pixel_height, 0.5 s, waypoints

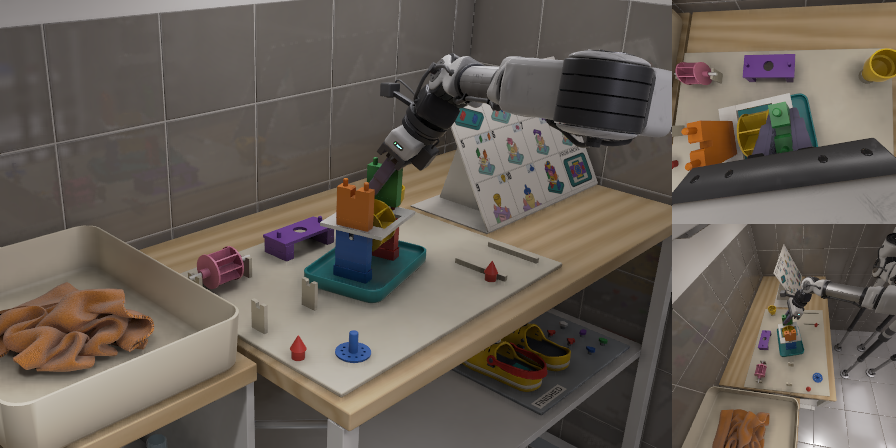R 81 443 1241, -47 84 27, 49 0 87, 17. Base. Camera 590, 1 38 92, 100 -2 0

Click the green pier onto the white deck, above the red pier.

R377191133500500500483 B500500500
